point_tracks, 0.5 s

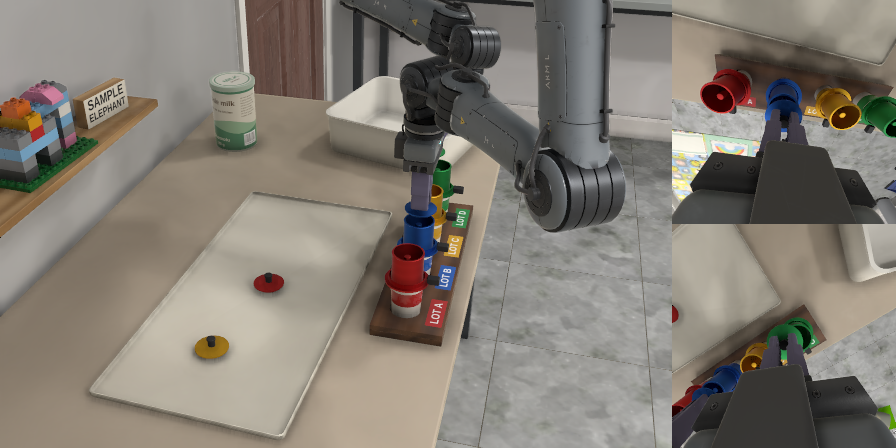R 180 -155 1472, -26 69 67, 63 -41 66, 13. L 143 -41 1323, 1 85 53, 28 -51 82, 13. Base. Camera 830, -1 -85 -52
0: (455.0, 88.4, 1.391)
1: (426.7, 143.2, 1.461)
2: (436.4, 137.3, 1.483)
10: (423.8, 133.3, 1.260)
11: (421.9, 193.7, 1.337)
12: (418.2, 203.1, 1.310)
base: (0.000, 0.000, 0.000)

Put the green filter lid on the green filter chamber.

0: (461.4, 93.7, 1.410)
1: (434.7, 146.0, 1.485)
2: (444.1, 141.5, 1.502)
10: (423.3, 133.8, 1.261)
11: (421.0, 194.8, 1.335)
12: (417.8, 203.0, 1.312)
